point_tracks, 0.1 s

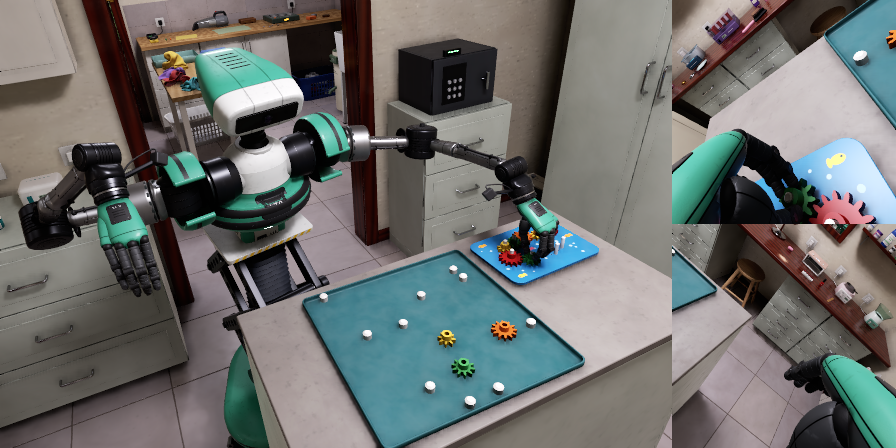R -353 84 901, 7 85 52, 50 43 -76, 96, tips 15 -12 123, 21 106 124, 4 106 125, -13 107 122, -28 104 102. L 505 73 1238, 9 84 53, -56 -40 73, 13, tips 15 -30 124, 24 -59 125, 6 -58 126, -10 -43 56, -22 -41 51. Base. Camera 1665, -7 -85 -52
0: (126.7, 212.6, 0.838)
1: (139.6, 253.2, 0.945)
2: (152.0, 284.2, 0.857)
3: (0.015, -0.012, 0.123)
4: (0.021, 0.106, 0.124)
5: (0.004, 0.106, 0.125)
6: (-0.013, 0.107, 0.122)
7: (-0.028, 0.104, 0.102)
10: (538.4, 211.4, 1.175)
11: (526.5, 248.7, 1.250)
12: (537.6, 254.4, 1.226)
13: (0.015, -0.030, 0.124)
14: (0.024, -0.059, 0.125)
15: (0.006, -0.058, 0.126)
16: (-0.010, -0.043, 0.056)
17: (-0.022, -0.041, 0.051)
base: (0.000, 0.000, 0.000)

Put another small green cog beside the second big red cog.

0: (126.6, 212.6, 0.838)
1: (139.6, 253.2, 0.945)
2: (151.9, 284.2, 0.857)
10: (538.1, 213.3, 1.177)
11: (528.4, 251.5, 1.248)
12: (535.2, 255.0, 1.233)
13: (0.015, -0.038, 0.122)
14: (0.023, -0.058, 0.124)
15: (0.006, -0.053, 0.123)
16: (-0.010, -0.043, 0.057)
17: (-0.021, -0.041, 0.052)
